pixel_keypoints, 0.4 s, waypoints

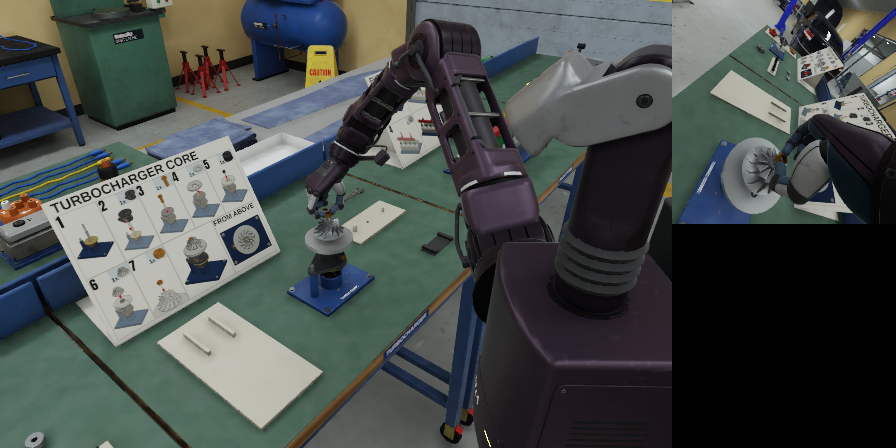R -19 -15 1018, 4 84 54, -85 31 -42, 4, tips 15 27 91, 15 49 91, 5 37 57, -8 35 50, -18 34 46. Base. Camera 716, -3 -84 -54

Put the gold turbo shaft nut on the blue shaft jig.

R487411502494489501487493503t500500500i500500500m500500500l500500500 B500500500
